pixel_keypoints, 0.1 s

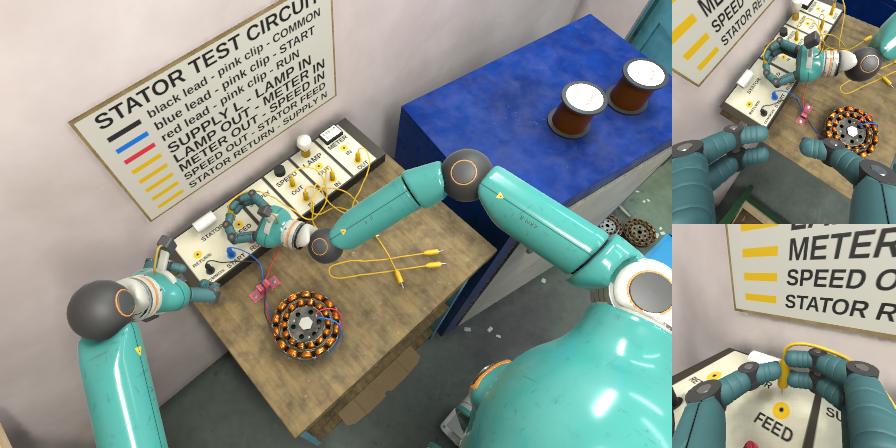R -231 -27 989, -90 -30 32, 40 -86 31, 3, tips 0 -11 129, 12 9 130, -12 10 131. L -240 93 780, 17 -4 98, 94 31 -15, 29, tips 0 24 130, 12 -23 131, -12 -22 131. Base. Camera 942, -3 -46 -88

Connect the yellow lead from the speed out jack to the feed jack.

R442508506393488507396478505t500519486i500484490m500483489 L319600500372588500345572501t500500500i500500500m500500500 B500500500
